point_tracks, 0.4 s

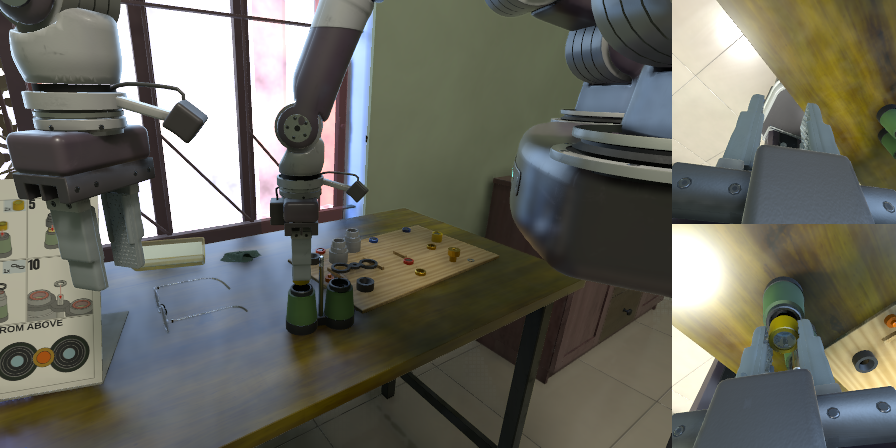R -56 71 620, -2 94 33, -10 -33 94, 26. L -209 37 354, -2 94 33, 23 -32 92, 36. Base. Camera 382, 3 -94 -33
0: (299.6, 194.9, 0.580)
1: (300.7, 273.1, 0.598)
2: (300.2, 260.5, 0.642)
10: (83.4, 130.7, 0.314)
11: (130.7, 251.6, 0.380)
12: (83.5, 276.9, 0.328)
base: (0.000, 0.000, 0.000)

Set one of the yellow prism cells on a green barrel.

0: (300.3, 201.8, 0.584)
1: (301.3, 275.4, 0.614)
2: (301.0, 269.8, 0.633)
10: (83.6, 130.6, 0.315)
11: (130.8, 251.5, 0.380)
12: (83.6, 276.7, 0.329)
